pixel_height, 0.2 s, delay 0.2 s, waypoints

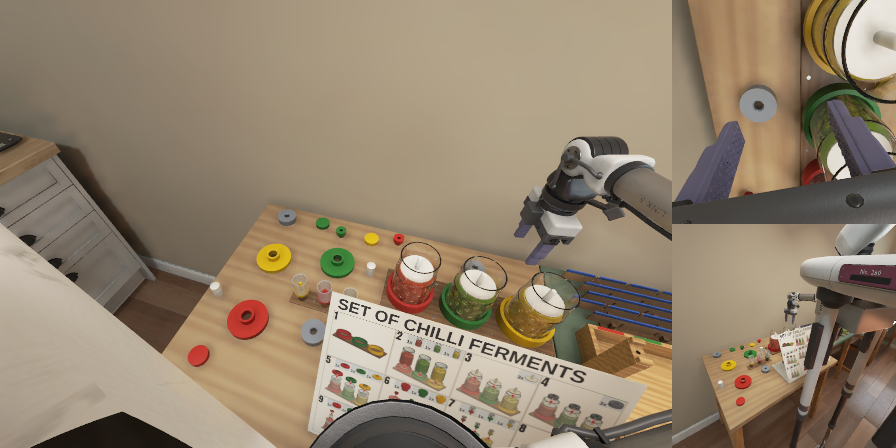R 412 490 400, 0 100 0, -11 0 -99, 66. Base. Camera 672, 0 73 69, 100 0 0

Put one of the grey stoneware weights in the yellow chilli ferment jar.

R490248108500491499509 B499500500
